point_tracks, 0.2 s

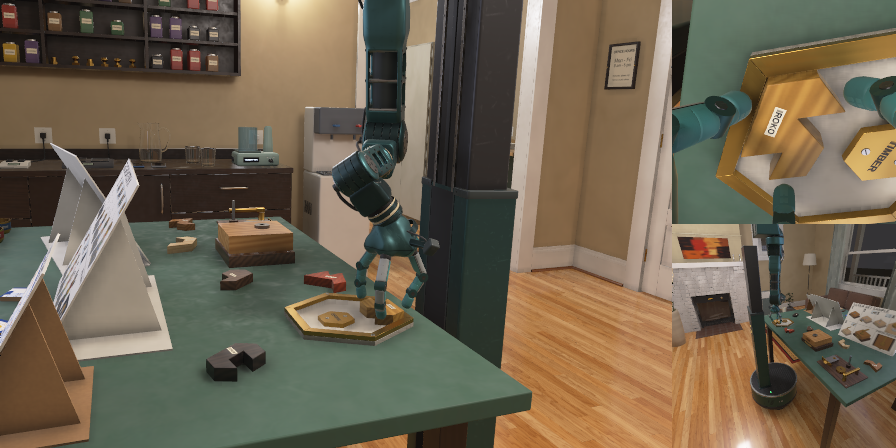R 96 141 1053, -3 98 20, -98 1 -20, 87, tips 0 -33 152, 45 26 152, -60 35 152. Base. Camera 386, 3 -98 -20
0: (390.8, 236.0, 1.029)
1: (415.5, 299.1, 1.063)
2: (359.0, 301.3, 1.042)
3: (0.000, -0.033, 0.152)
4: (0.045, 0.026, 0.152)
5: (-0.060, 0.035, 0.152)
base: (0.000, 0.000, 0.000)

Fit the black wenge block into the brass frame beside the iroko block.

0: (390.1, 223.4, 1.023)
1: (414.6, 287.5, 1.056)
2: (357.8, 289.2, 1.035)
3: (0.000, -0.034, 0.152)
4: (0.046, 0.026, 0.152)
5: (-0.060, 0.034, 0.152)
